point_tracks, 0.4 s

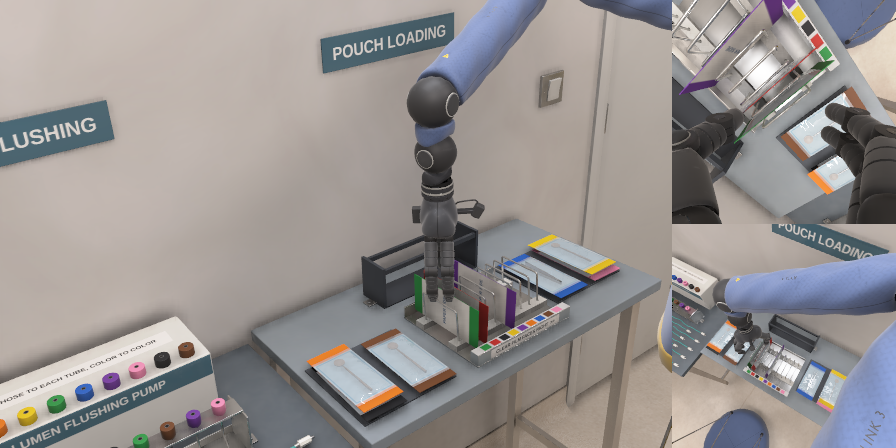R 211 102 1374, 11 88 46, -16 47 -87, 94, tips 0 -59 177, 15 57 178, -15 58 178. Base. Camera 859, -6 -90 -44
0: (438.1, 221.1, 1.319)
1: (441.6, 259.4, 1.423)
2: (439.8, 290.2, 1.325)
3: (0.000, -0.059, 0.177)
4: (0.015, 0.057, 0.178)
5: (-0.015, 0.058, 0.178)
base: (0.000, 0.000, 0.000)

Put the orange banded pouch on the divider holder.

0: (413.7, 231.1, 1.287)
1: (402.8, 272.8, 1.388)
2: (429.2, 300.4, 1.291)
4: (0.015, 0.058, 0.178)
